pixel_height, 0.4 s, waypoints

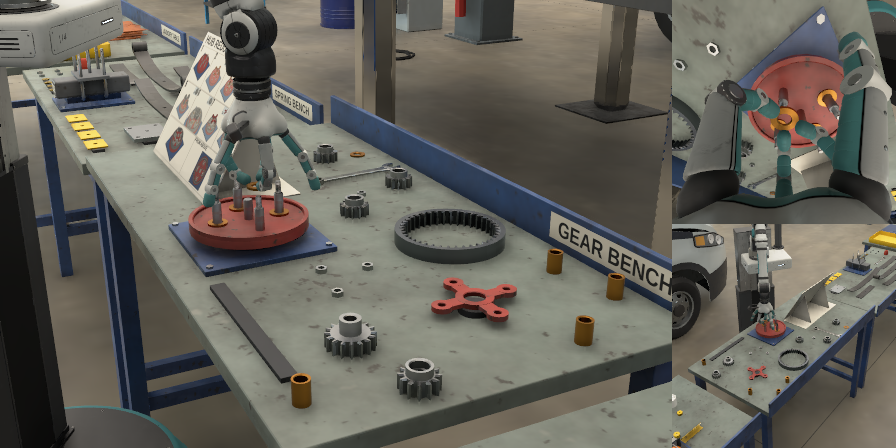R -137 467 1360, 0 100 0, -40 0 92, 28, tips 0 -22 133, 90 -29 145, 13 18 133, -13 18 133, -89 -29 145. Base. Camera 584, -1 37 93, 100 2 0

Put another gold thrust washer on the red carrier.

R258199093500499500486t500506496i500500500m498495497r504496497l500500500
